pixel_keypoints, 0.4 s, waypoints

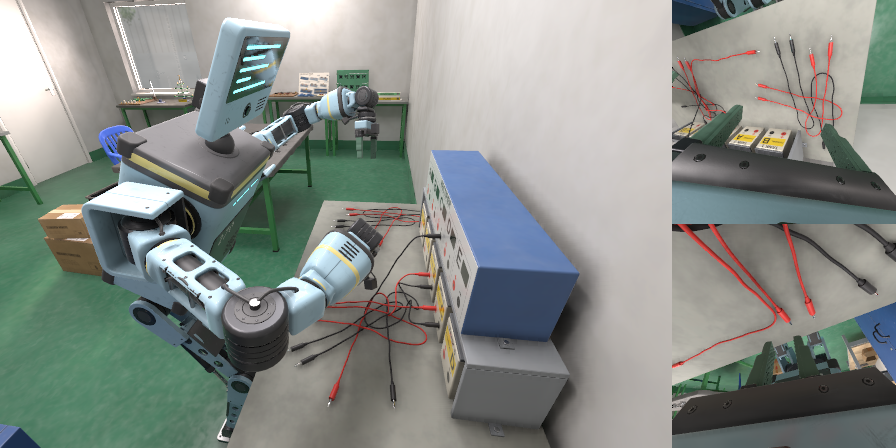R -34 164 822, -44 63 63, -42 48 -77, 28. L 118 -261 1177, 2 98 18, 50 -17 85, 110. Base. Camera 1444, -3 -86 -51

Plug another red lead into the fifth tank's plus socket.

R503565524485595514479613512 L530348500536397500522396500 B500500500
